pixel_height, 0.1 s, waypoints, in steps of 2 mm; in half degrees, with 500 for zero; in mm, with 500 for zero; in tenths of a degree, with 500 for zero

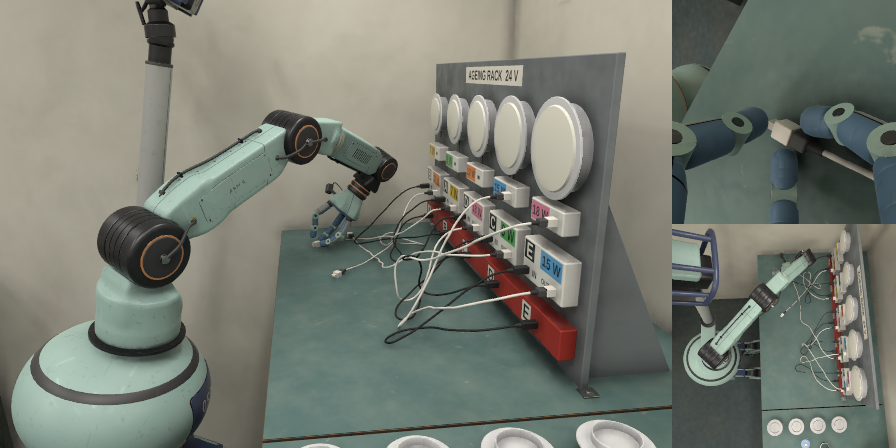R -59 428 1314, -65 75 -13, 73 67 15, 24, tips 0 -20 146, 18 10 147, -17 10 147. Base. Camera 1252, -1 29 96, 100 4 0

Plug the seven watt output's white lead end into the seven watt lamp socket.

R319239409500500500499i500500500m500500500 B500500500
